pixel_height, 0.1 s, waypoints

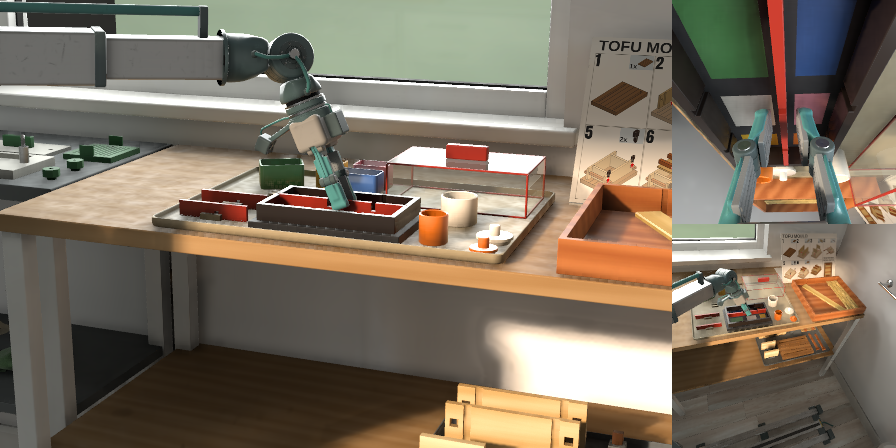R 10 418 1677, 37 92 -15, 36 0 93, 22. Base. Camera 467, 0 27 96, 100 0 0

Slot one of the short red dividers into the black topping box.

R341189060500500501500 B500500500
